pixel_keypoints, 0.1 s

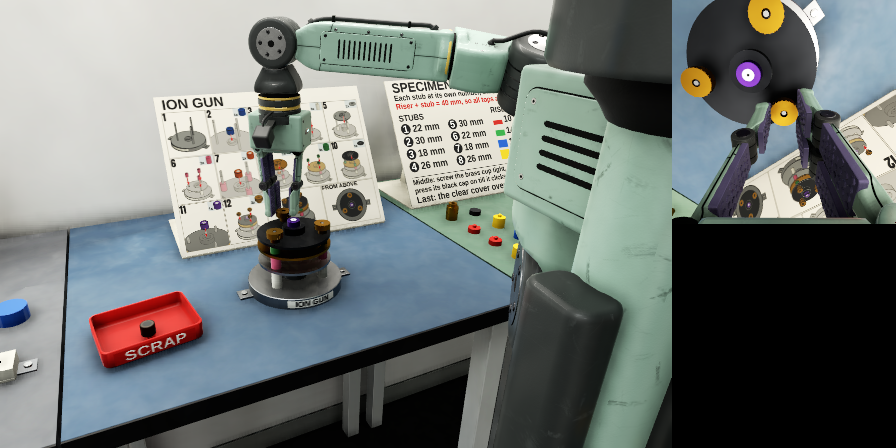R -86 -34 796, -1 91 40, -97 -10 22, 22. Base. Camera 418, 1 -92 -40

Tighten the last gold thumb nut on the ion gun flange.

R444359500455473491440464508 B500500500
